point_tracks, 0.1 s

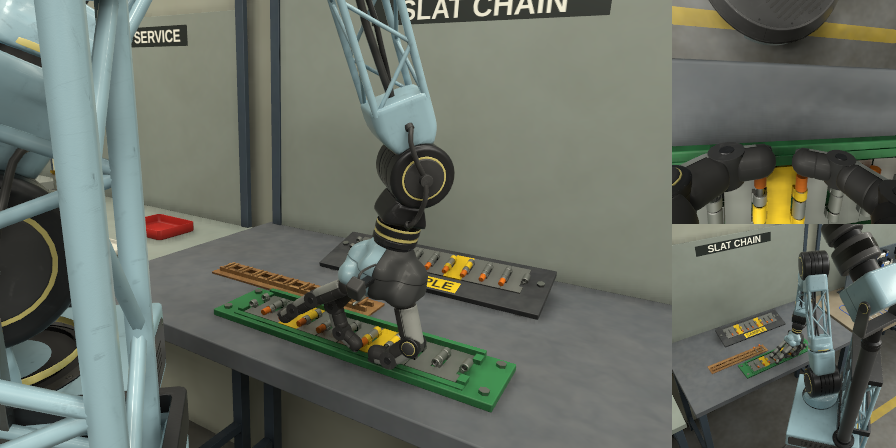R 40 185 734, -21 92 34, -82 -35 46, 12, tips 0 -19 158, 30 124 157, 0 17 160, -30 124 157. Camera 394, 2 -96 -26
0: (382.7, 278.3, 0.693)
1: (372.3, 356.8, 0.727)
2: (353.5, 346.3, 0.742)
3: (0.000, -0.019, 0.158)
4: (0.030, 0.124, 0.157)
5: (0.000, 0.017, 0.160)
6: (-0.030, 0.124, 0.157)

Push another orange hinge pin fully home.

0: (385.3, 276.1, 0.702)
1: (374.6, 353.7, 0.735)
2: (356.2, 343.5, 0.750)
5: (0.000, 0.016, 0.160)
